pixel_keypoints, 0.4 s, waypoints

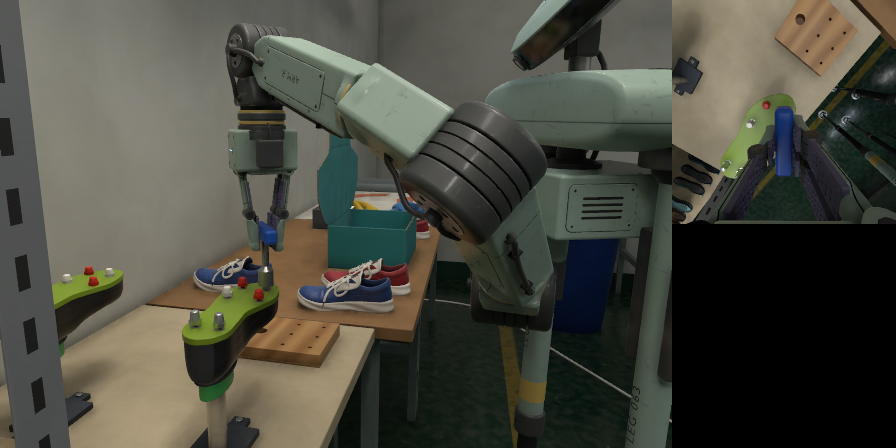R -99 18 727, 0 98 20, 93 -7 37, 16. Camera 420, 0 -98 -21

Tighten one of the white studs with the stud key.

R426388500426520496431515504
